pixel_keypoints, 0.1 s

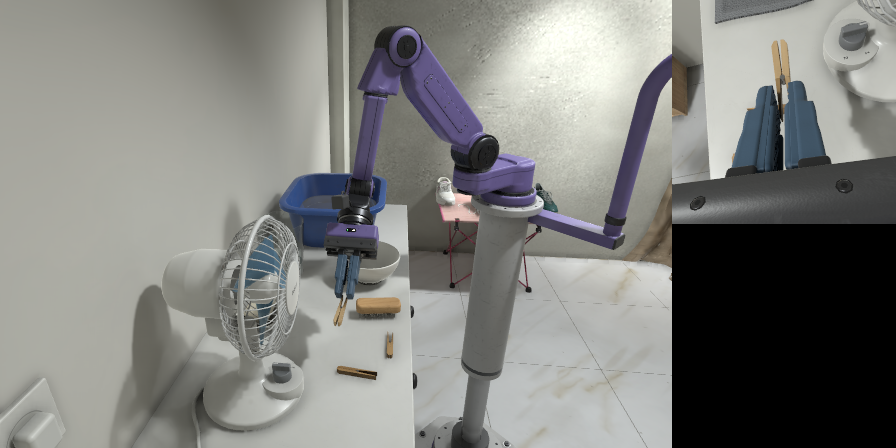R 16 118 756, -15 88 -46, -98 -7 19, 9. Camera 557, -2 -91 -41

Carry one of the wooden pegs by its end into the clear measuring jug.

R502474529506561541493561536
